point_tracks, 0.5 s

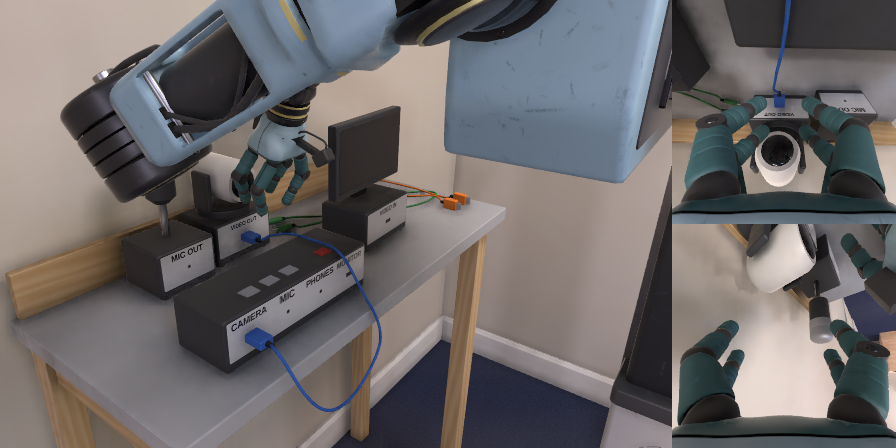R -173 -203 821, -63 76 19, 25 43 -87, 95, tips 19 -55 132, 19 56 132, -19 56 131, -19 -56 131. L -104 -43 820, -26 78 57, -62 32 -72, 35, tips 18 26 131, 19 -26 131, -19 -25 131, -19 26 131. Base. Camera 417, 0 -92 -40
0: (268.3, 23.2, 0.798)
1: (218.4, 81.2, 0.871)
2: (223.3, 97.3, 0.771)
3: (0.019, -0.055, 0.132)
4: (0.019, 0.056, 0.132)
5: (-0.019, 0.056, 0.131)
6: (-0.019, -0.056, 0.131)
10: (282.1, 124.5, 0.752)
11: (252.9, 200.1, 0.800)
12: (278.8, 189.8, 0.840)
13: (0.018, 0.026, 0.131)
14: (0.019, -0.026, 0.131)
15: (-0.019, -0.025, 0.131)
16: (-0.019, 0.026, 0.131)
base: (0.000, 0.000, 0.000)

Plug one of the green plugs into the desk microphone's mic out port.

0: (273.0, 11.5, 0.819)
1: (239.7, 80.0, 0.886)
2: (250.4, 92.4, 0.827)
3: (0.019, -0.029, 0.113)
4: (0.019, 0.036, 0.118)
5: (-0.019, 0.029, 0.114)
6: (-0.019, -0.032, 0.115)
10: (282.1, 124.6, 0.752)
11: (252.7, 200.2, 0.800)
12: (278.9, 189.8, 0.840)
15: (-0.019, -0.026, 0.131)
